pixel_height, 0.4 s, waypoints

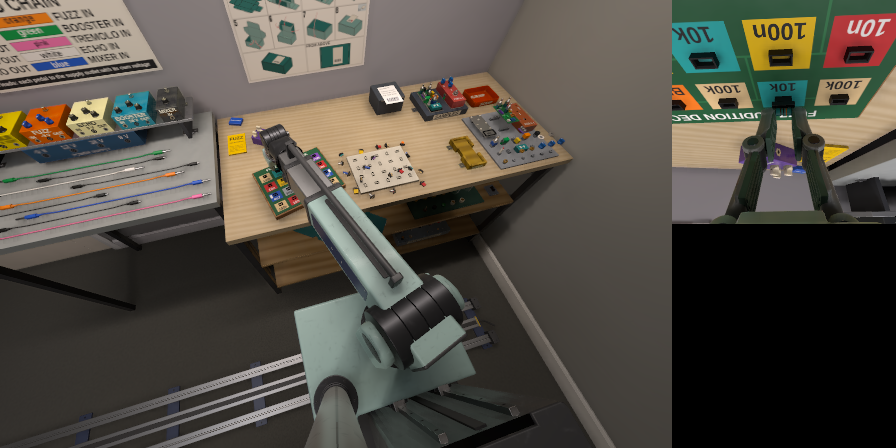R -232 731 666, -22 91 36, -86 0 -51, 15. Base. Camera 789, 0 87 49, 100 0 0

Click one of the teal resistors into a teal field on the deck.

R275164063499501500485
